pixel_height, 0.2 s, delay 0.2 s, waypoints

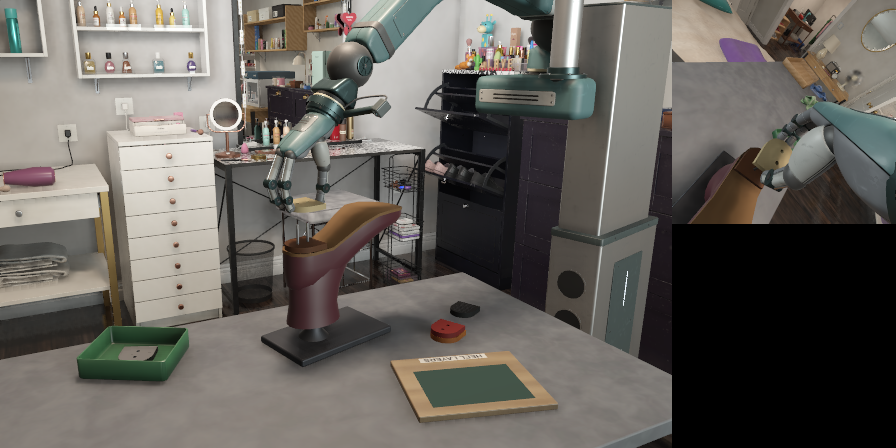R -55 219 939, -1 100 -1, -76 -1 -65, 50, tips 15 11 124, 21 74 125, 4 76 125. Base. Camera 473, 0 26 96, 100 1 0

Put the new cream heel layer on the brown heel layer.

R301205246500500500486t501513499i500492499m500497499 B500500500
